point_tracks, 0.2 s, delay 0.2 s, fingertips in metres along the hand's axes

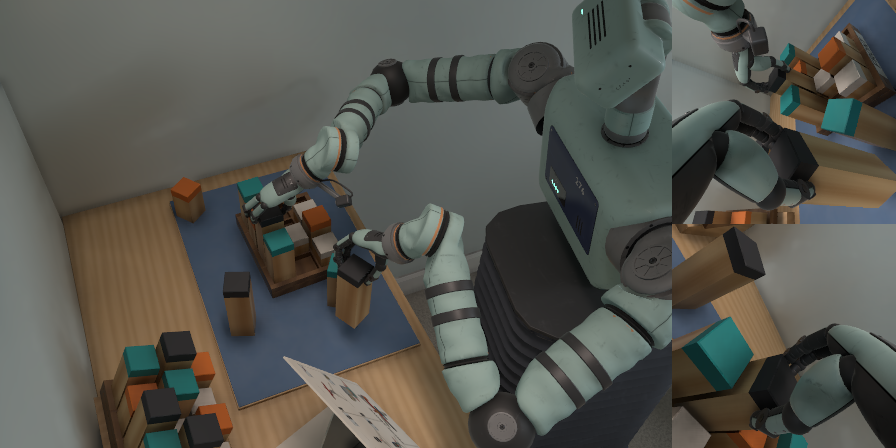R -128 -18 1318, -27 44 86, -89 23 -40, 46, tips 12 9 105, 17 67 105, 3 68 106. L 35 80 1194, -29 72 63, 75 58 -32, 39, tips 13 -13 104, 17 -65 105, 4 -65 105. Base. Camera 1144, 1 -66 -75
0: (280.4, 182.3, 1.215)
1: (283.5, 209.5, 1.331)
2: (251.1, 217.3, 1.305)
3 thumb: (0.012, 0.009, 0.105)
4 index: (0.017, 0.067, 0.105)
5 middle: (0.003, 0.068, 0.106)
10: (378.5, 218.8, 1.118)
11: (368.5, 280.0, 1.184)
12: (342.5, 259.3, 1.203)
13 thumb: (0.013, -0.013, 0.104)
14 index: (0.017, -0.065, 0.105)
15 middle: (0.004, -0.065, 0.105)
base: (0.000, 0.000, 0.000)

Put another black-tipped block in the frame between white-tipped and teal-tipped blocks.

0: (271.3, 154.4, 1.185)
1: (279.8, 187.2, 1.301)
2: (236.9, 193.0, 1.270)
3 thumb: (0.012, 0.001, 0.105)
4 index: (0.017, 0.077, 0.105)
5 middle: (0.003, 0.077, 0.106)
10: (380.2, 189.6, 1.069)
11: (366.2, 252.4, 1.137)
12: (345.9, 236.3, 1.152)
13 thumb: (0.015, -0.042, 0.096)
14 index: (0.017, -0.045, 0.101)
15 middle: (0.004, -0.053, 0.102)
